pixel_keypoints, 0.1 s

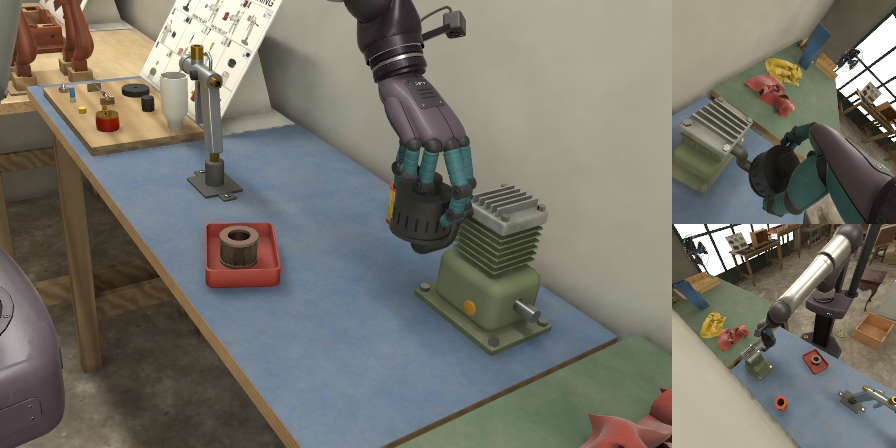R 103 -31 782, -9 87 48, 56 44 -70, 76, tips 15 2 124, 24 92 126, 6 92 126, -10 41 66, -21 39 60. Camera 507, 8 -87 -48

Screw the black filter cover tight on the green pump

R604307501549445475627472528t500500500i500500500m500500500r500500499l500500500
